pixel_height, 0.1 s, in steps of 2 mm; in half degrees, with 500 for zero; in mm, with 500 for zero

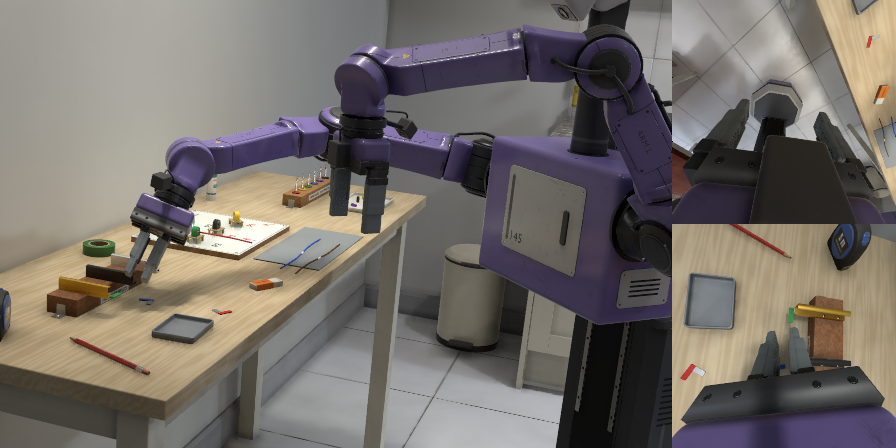R -284 490 1533, -29 80 -53, -95 -29 8, 18. L 56 342 1425, 0 100 0, -45 0 89, 94. Camera 1353, 2 24 97, 100 -8 0

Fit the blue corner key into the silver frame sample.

R147269432525475524500 L353215505
